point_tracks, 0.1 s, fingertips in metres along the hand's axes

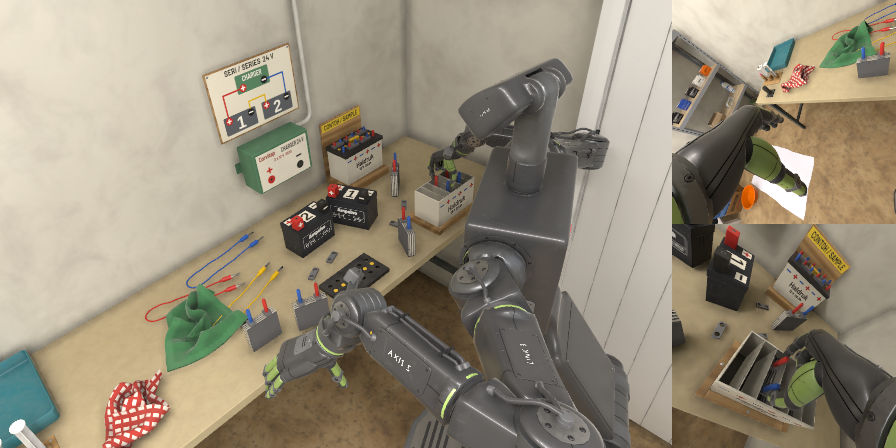R 341 -142 1592, 11 79 61, -66 -40 63, 39, tips 15 9 124, 15 81 126, 6 45 63, -10 43 56, -22 42 51. L -47 272 859, 11 79 61, 99 -1 -16, 96, tips 15 12 123, 21 -106 124, 4 -106 125, -13 -107 122, -28 -104 102. Base. Camera 1040, -10 -78 -61
0: (441.8, 145.9, 1.519)
1: (448.2, 181.9, 1.573)
2: (433.7, 175.6, 1.611)
3 thumb: (0.015, 0.009, 0.124)
4 index: (0.015, 0.081, 0.126)
5 middle: (0.006, 0.045, 0.063)
6 ring: (-0.010, 0.043, 0.056)
7 little: (-0.022, 0.042, 0.051)
10: (297.2, 334.6, 0.786)
11: (340.8, 381.1, 0.849)
12: (275.5, 378.3, 0.868)
13 thumb: (0.015, 0.012, 0.123)
14 index: (0.021, -0.106, 0.124)
15 middle: (0.004, -0.106, 0.125)
16 ring: (-0.013, -0.107, 0.122)
17 little: (-0.028, -0.104, 0.102)
base: (0.000, 0.000, 0.000)

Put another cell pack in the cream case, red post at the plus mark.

0: (441.8, 145.6, 1.518)
1: (449.8, 182.3, 1.568)
2: (432.3, 174.8, 1.613)
3 thumb: (0.016, 0.001, 0.124)
4 index: (0.015, 0.090, 0.126)
5 middle: (0.006, 0.044, 0.067)
6 ring: (-0.010, 0.043, 0.059)
7 little: (-0.021, 0.041, 0.054)
10: (297.1, 334.5, 0.786)
11: (340.8, 381.0, 0.849)
12: (275.5, 378.3, 0.868)
